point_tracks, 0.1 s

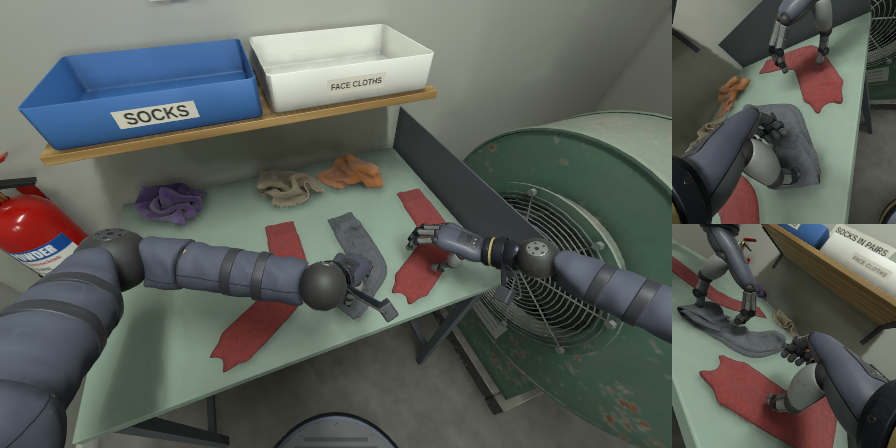R 209 77 655, -39 39 84, -73 -68 -2, 62, tips 15 8 124, 21 85 125, 4 85 125, -12 86 122, -28 88 109. L 46 148 620, 3 63 78, -46 70 -55, 56, tips 15 -12 124, 21 -82 125, 4 -83 125, -12 -83 121, -28 -83 109. Base. Head 0 49. Camera 1400, 0 -66 -75
0: (461.1, 237.9, 0.554)
1: (434.8, 266.6, 0.656)
2: (410.0, 243.4, 0.654)
3: (0.015, 0.008, 0.124)
4: (0.021, 0.085, 0.125)
5: (0.004, 0.085, 0.125)
6: (-0.012, 0.086, 0.122)
7: (-0.028, 0.088, 0.109)
10: (357.5, 260.6, 0.527)
11: (348.3, 302.4, 0.600)
12: (362.1, 274.6, 0.641)
13: (0.015, -0.012, 0.124)
14: (0.021, -0.082, 0.125)
15: (0.004, -0.083, 0.125)
16: (-0.012, -0.083, 0.121)
17: (-0.028, -0.083, 0.109)
base: (0.000, 0.000, 0.000)
head: (0.000, 0.849)

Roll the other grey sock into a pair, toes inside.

3: (0.015, 0.007, 0.125)
10: (356.3, 259.7, 0.518)
11: (347.8, 300.5, 0.593)
12: (360.7, 274.8, 0.631)
13: (0.015, -0.016, 0.124)
14: (0.021, -0.078, 0.125)
15: (0.004, -0.078, 0.125)
16: (-0.012, -0.079, 0.121)
17: (-0.028, -0.080, 0.109)
head: (0.002, 0.846)
